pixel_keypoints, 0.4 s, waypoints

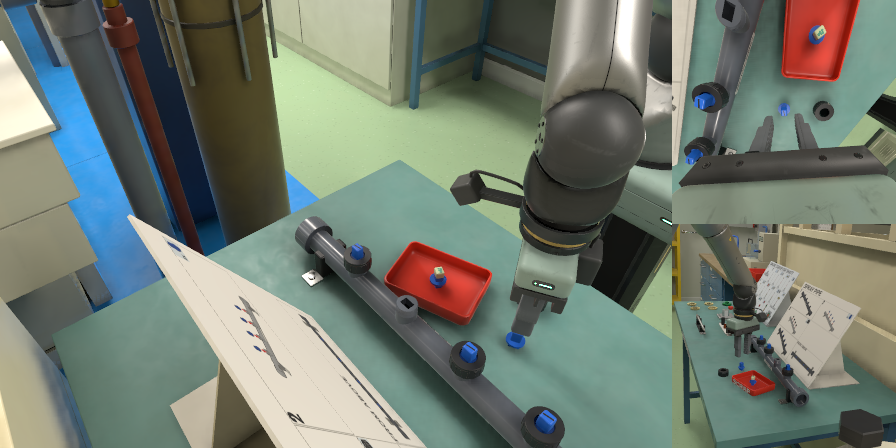R 210 96 541, 4 73 68, 40 -64 66, 30. Camera 515, -4 -73 -68

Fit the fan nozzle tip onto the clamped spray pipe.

R712525518682663516688612515
